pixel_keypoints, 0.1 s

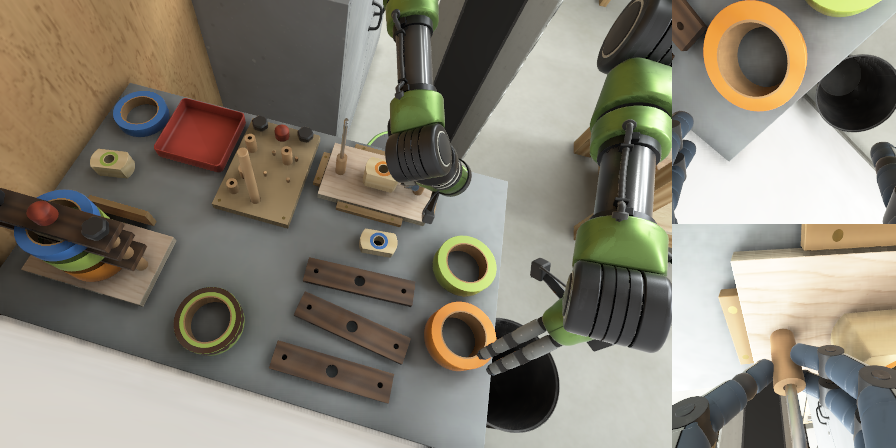R 177 -83 759, -4 0 100, -97 -24 -4, 11, tips 0 -15 145, 12 13 145, -12 15 147. L 290 177 570, -17 53 83, 90 -27 36, 126, tips 0 75 145, 12 -74 147, -12 -74 147. Base. Camera 1521, 6 -42 -91

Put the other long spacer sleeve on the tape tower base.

R605426500592439500582436501t500501500i500498499m500497499 L746633500 B500500500
